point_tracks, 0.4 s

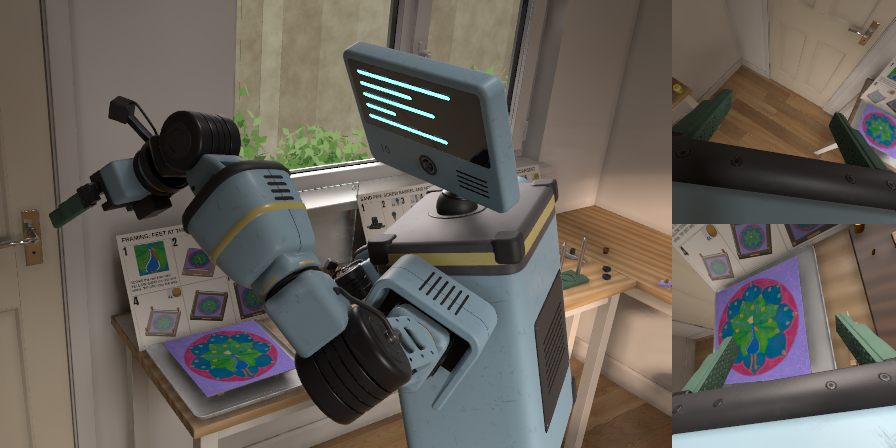R -95 223 1781, -66 41 63, 72 11 68, 110. L -314 -20 955, -75 36 55, 52 -19 83, 110. Base. Camera 1051, 8 -92 -38
0: (328.3, 297.0, 1.706)
1: (275.8, 313.2, 1.737)
2: (315.9, 314.6, 1.826)
10: (152.9, 171.7, 0.889)
11: (133.8, 200.1, 1.009)
12: (55.4, 217.2, 0.901)
base: (0.000, 0.000, 0.000)

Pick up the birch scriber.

0: (341.8, 306.3, 1.716)
1: (296.3, 328.9, 1.768)
2: (339.4, 320.0, 1.843)
10: (153.0, 171.4, 0.889)
11: (133.8, 199.8, 1.009)
12: (55.4, 216.9, 0.900)
